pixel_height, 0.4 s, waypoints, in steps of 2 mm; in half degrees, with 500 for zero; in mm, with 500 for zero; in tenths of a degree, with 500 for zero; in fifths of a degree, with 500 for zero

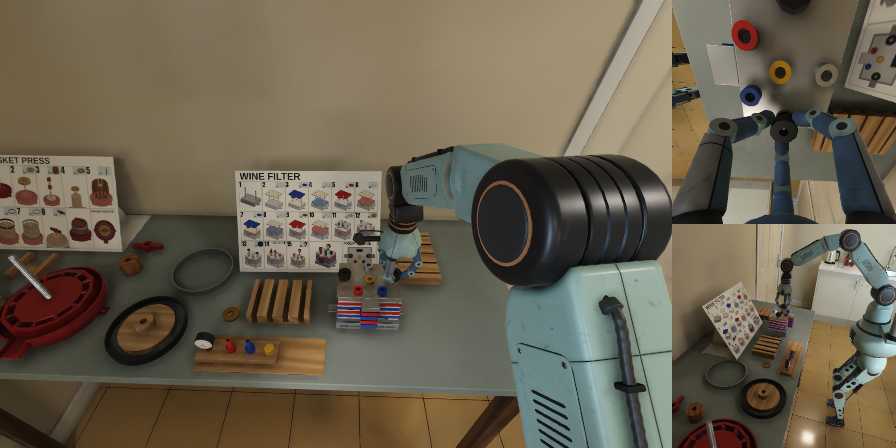R 140 570 503, 1 100 -1, 47 0 88, 25, tips 0 -21 147, 18 9 146, -20 8 146. Base. Head 1 40. Camera 1567, 0 64 77, 100 0 0

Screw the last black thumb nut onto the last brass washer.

R393272498501604500485t501512496i489498496m510496496 B500500500 E500500
